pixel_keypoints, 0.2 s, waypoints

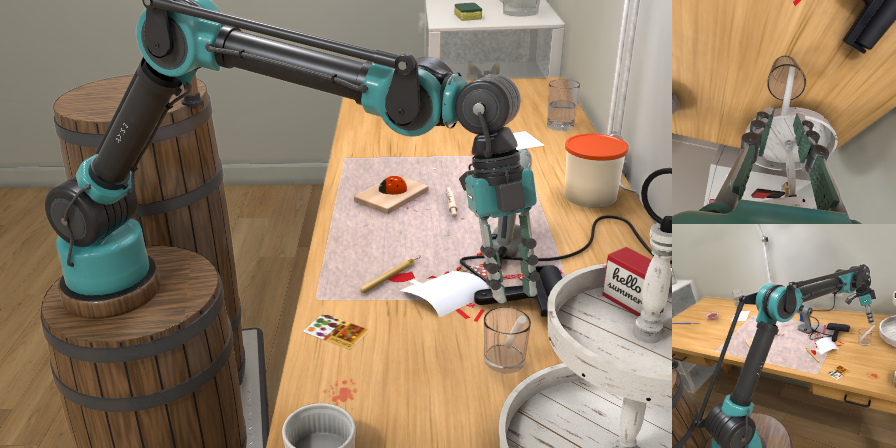R 250 85 1038, 18 96 22, 98 -21 8, 32. Camera 733, -5 -88 -47

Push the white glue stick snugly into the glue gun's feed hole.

R664466500658594500692583500
